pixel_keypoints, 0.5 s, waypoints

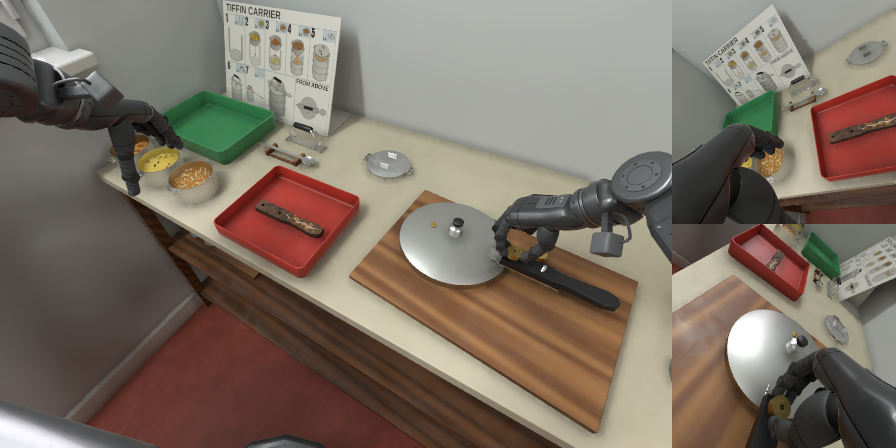R 319 49 596, 8 67 74, -75 -45 48, 17, tips 14 30 124, 24 62 125, 6 63 125, -10 40 62, -21 39 56. L -288 -97 536, 6 66 74, -22 74 -64, 96, tips 15 12 123, 21 -106 124, 4 -106 125, -13 -107 122, -28 -104 102. Base. Camera 1368, -7 -66 -75

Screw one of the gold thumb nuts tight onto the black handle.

R702468499679547503675532498t503519493i498487496m499489496r500500496l500501496 L278301501298445501339377501 B500500500
